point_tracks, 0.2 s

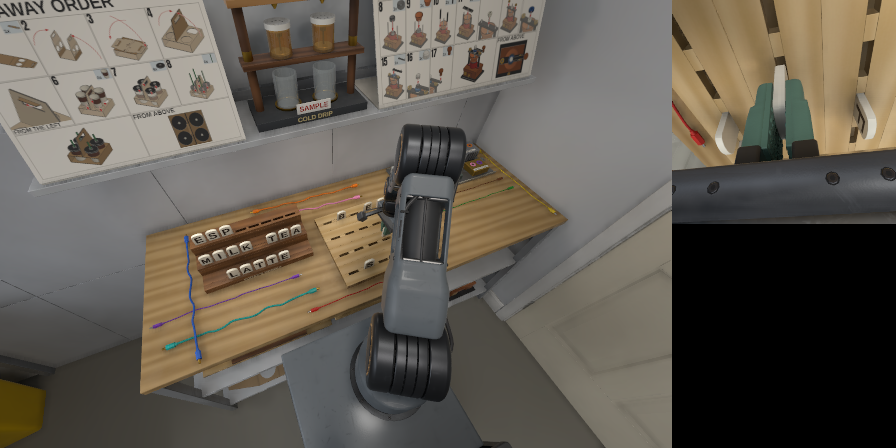R 177 17 915, 0 61 79, -40 -72 56, 7. Base. Camera 804, 0 -62 -79
0: (392.6, 204.7, 0.820)
1: (388.6, 231.0, 0.907)
2: (384.6, 225.1, 0.922)
base: (0.000, 0.000, 0.000)

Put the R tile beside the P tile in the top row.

0: (384.0, 199.8, 0.801)
1: (380.3, 226.5, 0.889)
2: (377.3, 222.1, 0.901)
